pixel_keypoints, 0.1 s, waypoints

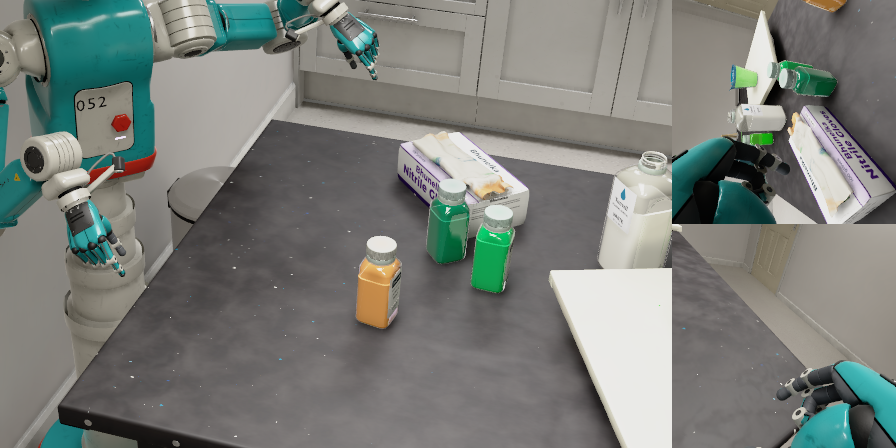R -285 48 1355, 47 70 55, 16 54 -83, 24, tips 10 7 82, 10 54 83, 4 29 49, -6 27 43, -14 26 39. L 43 -244 1625, 29 63 72, -63 -44 64, 26, tips 10 -6 82, 10 -56 83, 4 -29 49, -6 -27 44, -14 -26 39. Camera 888, 3 -84 -54

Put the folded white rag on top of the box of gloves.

done
